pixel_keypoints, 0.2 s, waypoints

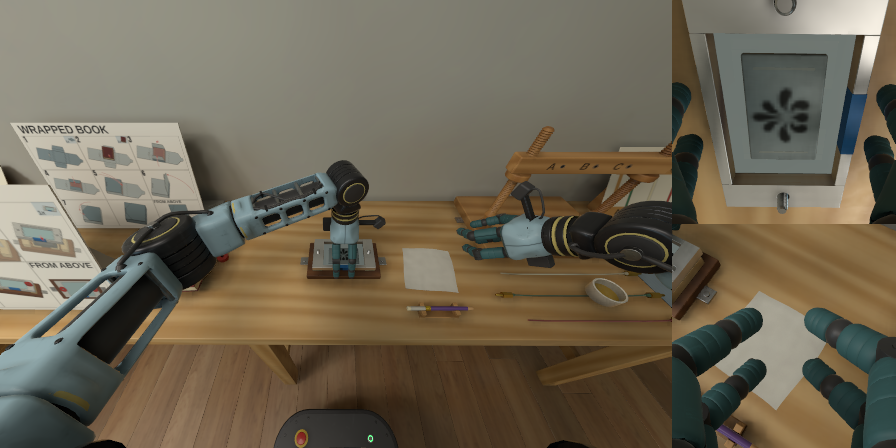R 287 25 470, -35 5 94, 87 -36 34, 24, tips 19 -20 131, 19 20 131, -19 20 131, -19 -20 131. L 19 74 587, 0 69 72, 0 72 -69, 110, tips 19 63 131, 19 -63 132, -19 -63 131, -19 63 131. Base. Head 0 46. Camera 1337, 0 -69 -72

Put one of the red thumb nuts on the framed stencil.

R703517500t500500500i500500500m500500500r500499500 L508489488507568494506512486i500500500m500500500r500500500 B500500500
